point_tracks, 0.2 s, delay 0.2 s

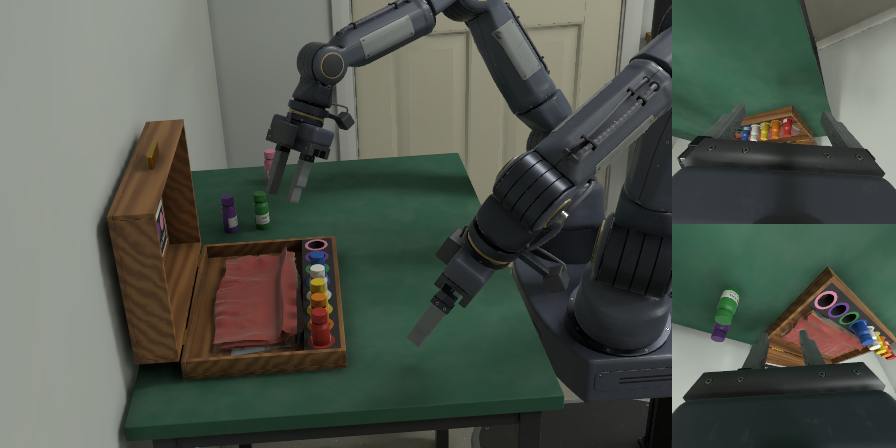R -89 -55 1494, -29 95 11, 69 29 -66, 44. L 130 111 1134, -41 67 62, -48 42 -77, 110. Base. Camera 734, -6 -89 -46
0: (303.0, 122.0, 1.481)
1: (270.4, 185.2, 1.516)
2: (294.9, 195.3, 1.473)
10: (484.6, 249.2, 1.059)
11: (415.7, 336.0, 1.084)
12: (455.7, 285.8, 1.183)
base: (0.000, 0.000, 0.000)

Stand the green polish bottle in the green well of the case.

0: (286.1, 117.0, 1.535)
1: (254.5, 175.3, 1.582)
2: (271.6, 186.9, 1.533)
10: (484.6, 249.2, 1.059)
11: (415.7, 336.1, 1.084)
12: (455.7, 285.9, 1.183)
